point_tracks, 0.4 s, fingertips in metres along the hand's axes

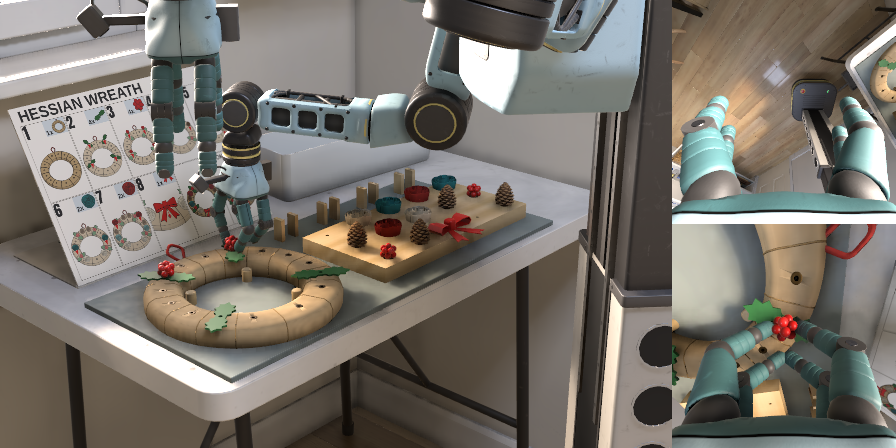R -150 24 1799, -2 92 39, -62 -32 72, 20, tips 19 -17 130, 19 19 130, -19 6 128, -19 -5 127. L -133 -78 1031, 2 93 38, -5 -37 93, 112, tips 19 66 131, 19 -66 131, -19 -66 131, -19 66 131. Base. Camera 754, -1 -93 -37
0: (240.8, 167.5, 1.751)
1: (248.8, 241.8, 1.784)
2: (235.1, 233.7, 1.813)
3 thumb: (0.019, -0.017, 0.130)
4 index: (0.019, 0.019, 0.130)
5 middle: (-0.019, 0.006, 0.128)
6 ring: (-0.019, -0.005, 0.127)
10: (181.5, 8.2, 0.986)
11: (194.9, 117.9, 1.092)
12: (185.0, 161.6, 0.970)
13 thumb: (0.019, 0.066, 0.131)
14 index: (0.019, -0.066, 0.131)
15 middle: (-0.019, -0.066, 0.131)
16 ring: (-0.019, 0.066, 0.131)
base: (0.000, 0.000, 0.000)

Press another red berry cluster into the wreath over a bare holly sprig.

0: (239.8, 159.2, 1.745)
1: (249.8, 234.4, 1.776)
2: (233.6, 225.1, 1.810)
3 thumb: (0.019, -0.020, 0.130)
4 index: (0.019, 0.023, 0.130)
5 middle: (-0.019, 0.010, 0.128)
6 ring: (-0.019, -0.009, 0.127)
10: (182.2, 7.6, 0.986)
11: (195.4, 117.3, 1.092)
12: (185.6, 160.9, 0.970)
